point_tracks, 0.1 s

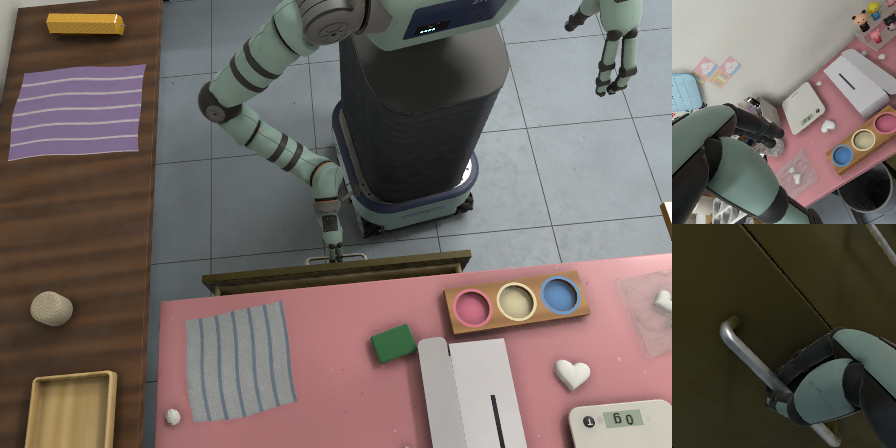R 2 80 1293, 7 73 68, 6 68 -73, 0, tips 13 38 103, 18 47 105, 3 45 105. L 308 -206 651, 4 37 93, -25 -89 37, 81, tips 13 10 103, 18 -89 104, 3 -90 105. Base. Camera 1364, -4 -38 -93
0: (332.0, 219.6, 1.212)
1: (335.5, 252.9, 1.301)
2: (336.1, 258.9, 1.286)
3: (0.013, 0.038, 0.103)
4: (0.018, 0.047, 0.105)
5: (0.003, 0.045, 0.105)
10: (635.0, -24.9, 0.540)
11: (570.3, 23.1, 0.670)
12: (605.6, 87.2, 0.632)
13: (0.013, 0.010, 0.103)
14: (0.018, -0.089, 0.104)
15: (0.003, -0.090, 0.105)
base: (0.000, 0.000, 0.000)

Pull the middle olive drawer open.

0: (330.6, 199.9, 1.230)
1: (334.3, 234.2, 1.319)
2: (334.7, 239.9, 1.304)
3: (0.014, 0.049, 0.098)
4: (0.017, 0.037, 0.101)
5: (0.003, 0.040, 0.102)
10: (635.0, -25.6, 0.540)
11: (570.3, 22.5, 0.670)
12: (605.7, 86.7, 0.632)
base: (0.000, 0.000, 0.001)
